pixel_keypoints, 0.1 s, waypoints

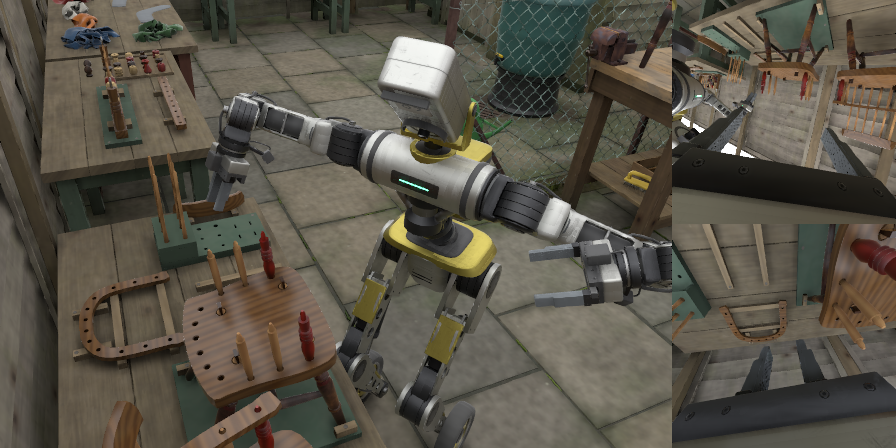R -274 -52 1242, -36 87 34, 53 49 -70, 34. L 353 92 945, -93 14 34, -21 56 -80, 110. Base. Camera 1089, 3 -81 -58

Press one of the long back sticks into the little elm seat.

R389381568366441557376455561 L775565500704615500696543500 B500500500
